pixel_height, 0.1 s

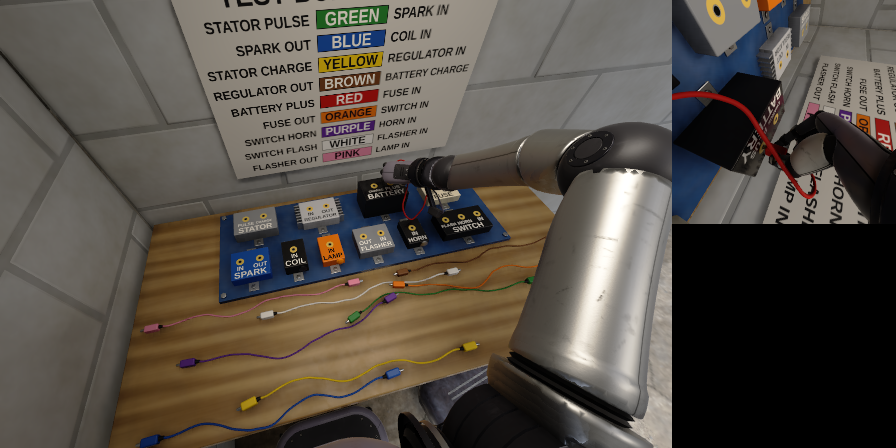R 146 502 556, 9 69 72, -99 -2 14, 2, tips 10 29 104, 13 50 107, 6 37 54, -9 36 48. Base. Head -14 52. Camera 612, 0 78 62, 100 0 0

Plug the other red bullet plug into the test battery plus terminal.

R391177107500500500507t503493501i499507499m500499505r500498505 B500500500
